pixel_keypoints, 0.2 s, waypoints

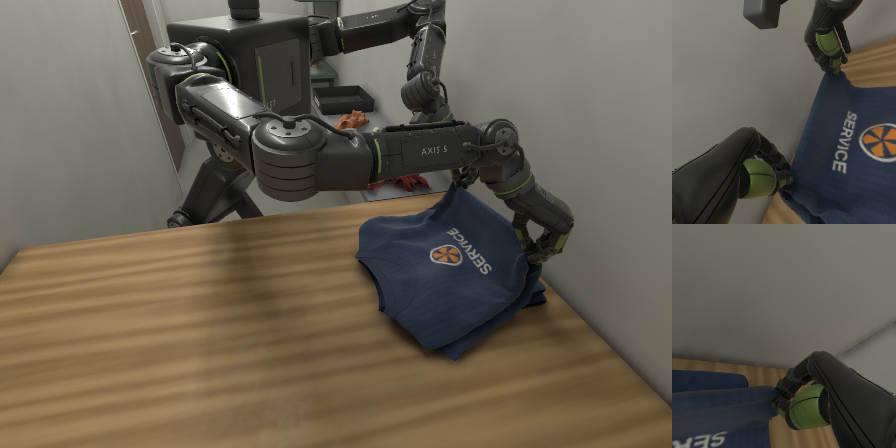R 346 42 571, 9 81 59, 94 12 -31, 0, tips 19 42 123, 23 57 127, 8 49 127, -12 47 121, -28 50 109. L 286 -98 747, 9 80 59, -91 -17 37, 0, tips 14 -47 124, 16 -62 127, 4 -59 126, -12 -48 120, -28 -53 109. Base. Camera 547, 2 -78 -62

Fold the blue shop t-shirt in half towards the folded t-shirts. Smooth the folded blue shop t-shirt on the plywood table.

R709433462681523468694525468t500530484i496477490m497488494r500501500l500500500 L623349474611425477620427477t505467482i503525491m501512495r500500500 B500500500
